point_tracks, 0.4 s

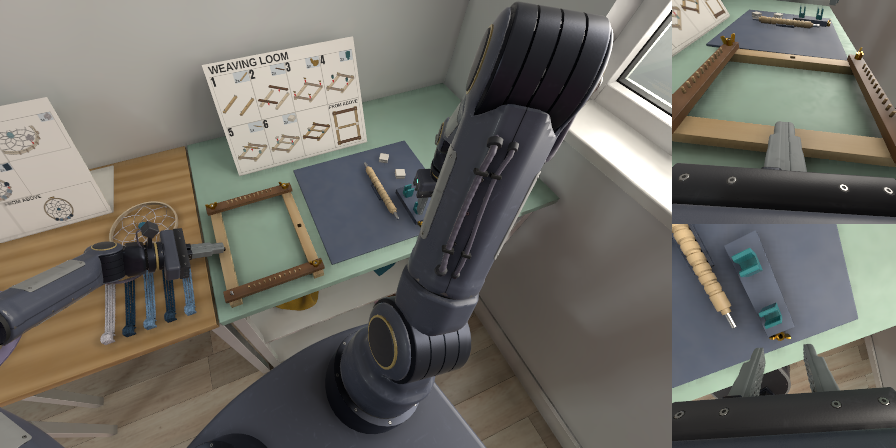R 235 -38 775, 0 56 83, 100 -5 3, 42. L -290 60 770, 83 -9 55, 42 76 -50, 0. Base. Head -35 56. Camera 703, 0 -56 -83
0: (443.7, 174.1, 0.675)
1: (417.6, 208.1, 0.774)
2: (442.2, 206.9, 0.776)
10: (161.9, 254.3, 0.704)
11: (218.2, 250.5, 0.765)
12: (216.3, 244.0, 0.775)
base: (0.000, 0.000, 0.000)
head: (-0.610, 0.976)

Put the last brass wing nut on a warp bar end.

0: (435.6, 186.1, 0.709)
1: (411.0, 216.8, 0.808)
2: (436.0, 216.6, 0.808)
10: (162.4, 254.4, 0.704)
11: (218.5, 250.6, 0.766)
12: (216.7, 244.1, 0.776)
head: (-0.608, 0.976)
